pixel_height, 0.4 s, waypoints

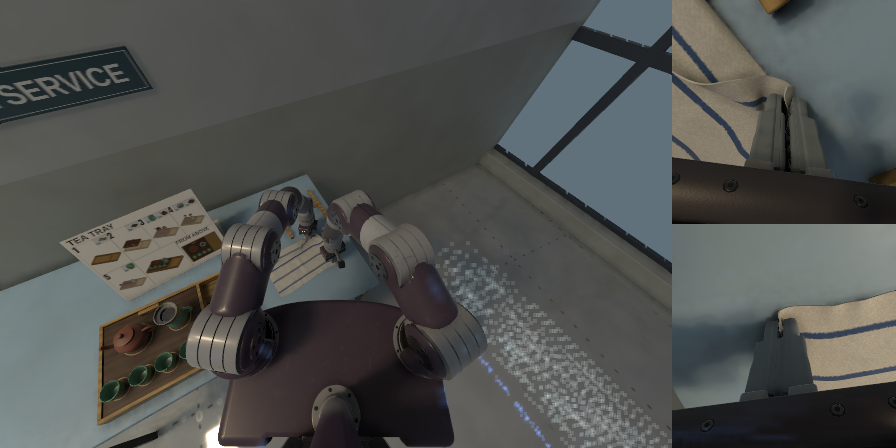R -12 903 403, 0 100 1, -84 1 -54, 2. L -124 902 522, 0 100 0, 19 0 98, 8. Base. Head 0 57. Camera 916, 0 84 54, 100 0 0

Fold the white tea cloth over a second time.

R332258011500500500499 L308235012500500500501 B500500500
